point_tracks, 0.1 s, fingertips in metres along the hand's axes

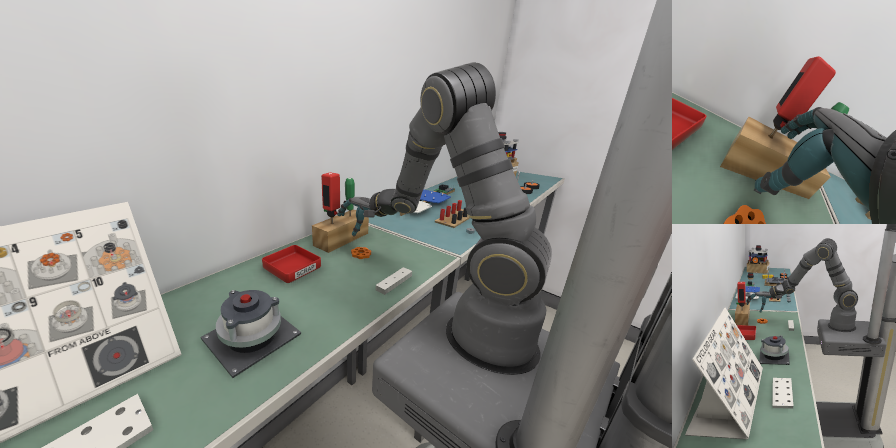R 34 -5 924, -42 71 56, -45 -70 55, 70, tips 12 -2 104, 18 79 106, 3 81 105. Base. Camera 453, -1 -92 -39
0: (366.3, 189.7, 0.857)
1: (354.1, 232.3, 0.899)
2: (339.6, 210.9, 0.949)
3 thumb: (0.012, -0.002, 0.104)
4 index: (0.018, 0.079, 0.106)
5 middle: (0.003, 0.081, 0.105)
base: (0.000, 0.000, 0.000)

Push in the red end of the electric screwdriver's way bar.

0: (365.7, 189.7, 0.859)
1: (353.3, 232.2, 0.901)
2: (338.9, 210.6, 0.950)
3 thumb: (0.013, -0.002, 0.105)
4 index: (0.018, 0.080, 0.106)
